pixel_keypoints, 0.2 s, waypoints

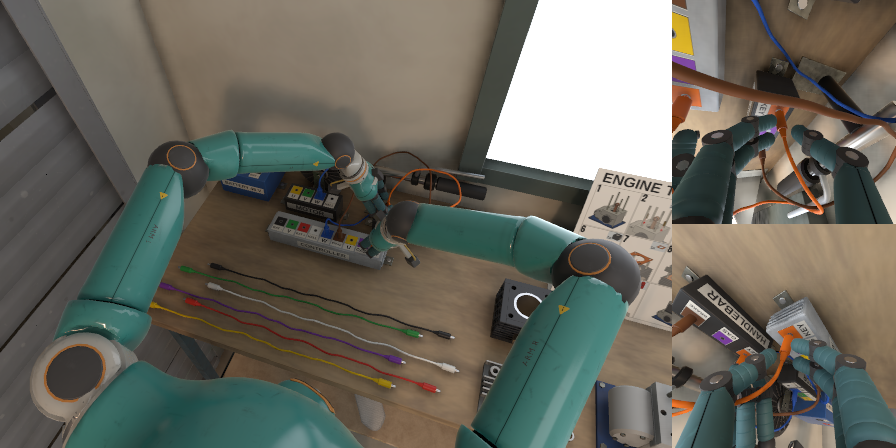R 97 32 986, -10 15 98, -77 61 -17, 16, tips 0 -17 145, 12 16 146, -12 17 147. L 114 -53 1046, 49 38 79, -1 -90 43, 16, tips 0 17 145, 12 -16 146, -12 -17 147. Base. Camera 1685, -2 -61 -79

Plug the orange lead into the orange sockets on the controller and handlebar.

R554509500547514499538526500t500505500i500496500m500496500 L525430501547457499548473502t500496500i500504500m500505499 B500500500
